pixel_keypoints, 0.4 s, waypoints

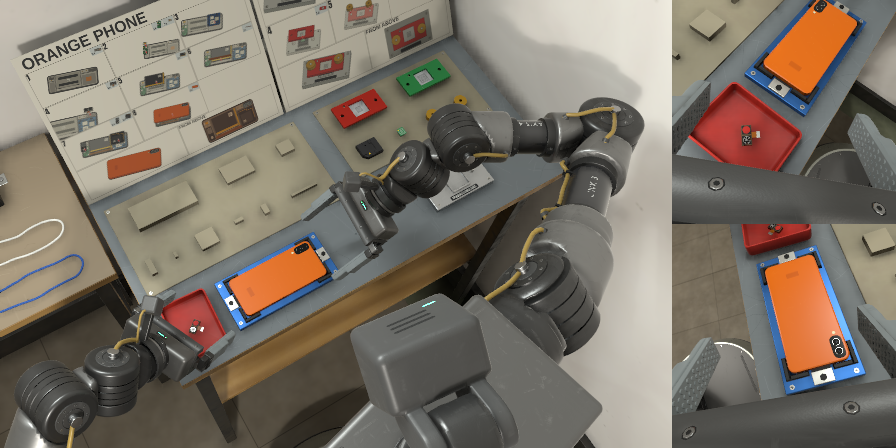R -19 33 1200, -72 57 40, -45 -82 37, 110. L -221 151 1144, 39 -29 87, 83 52 -20, 110. Base. Camera 1217, 5 -43 -90

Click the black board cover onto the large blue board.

done
